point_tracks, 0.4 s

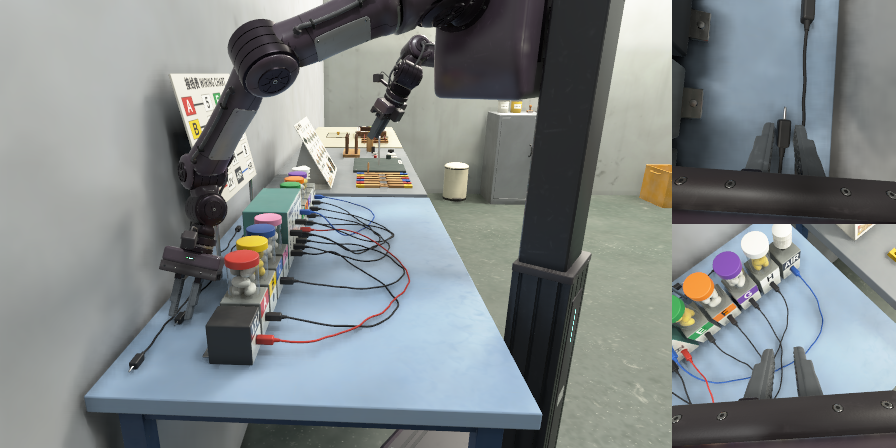R 119 -279 1412, -41 70 59, 63 -25 74, 20. L -304 172 893, -21 97 -8, -98 -21 0, 20. Base. Camera 462, 0 -95 -31
0: (392.1, 100.2, 1.341)
1: (369.7, 134.0, 1.397)
2: (377.0, 132.6, 1.426)
10: (194.9, 250.8, 0.902)
11: (170.5, 308.4, 0.893)
12: (190.4, 312.7, 0.893)
base: (0.000, 0.000, 0.000)

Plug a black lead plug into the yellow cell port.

0: (392.3, 100.1, 1.341)
1: (369.9, 133.9, 1.397)
2: (377.2, 132.6, 1.426)
10: (195.0, 250.6, 0.902)
11: (175.6, 309.3, 0.893)
12: (185.5, 311.5, 0.893)
